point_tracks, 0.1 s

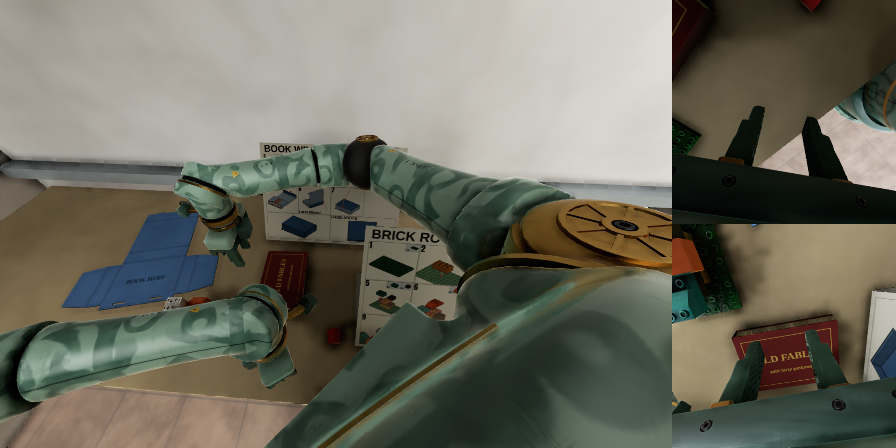R -229 72 547, 0 66 75, -2 -75 66, 42. L -111 266 446, -1 67 74, 48 65 -58, 39. Base. Head -41 49. Camera 592, 0 -66 -75
0: (222.9, 219.5, 0.457)
1: (237.9, 263.5, 0.527)
2: (244.4, 242.0, 0.568)
10: (266.2, 339.1, 0.357)
11: (284.6, 371.8, 0.429)
12: (274.6, 341.9, 0.464)
base: (0.000, 0.000, 0.000)
head: (-0.720, 0.849)

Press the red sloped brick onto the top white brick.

0: (248.3, 211.5, 0.490)
1: (259.5, 253.9, 0.560)
2: (264.2, 234.3, 0.601)
10: (301.6, 317.9, 0.380)
11: (310.0, 353.0, 0.451)
12: (304.8, 323.3, 0.489)
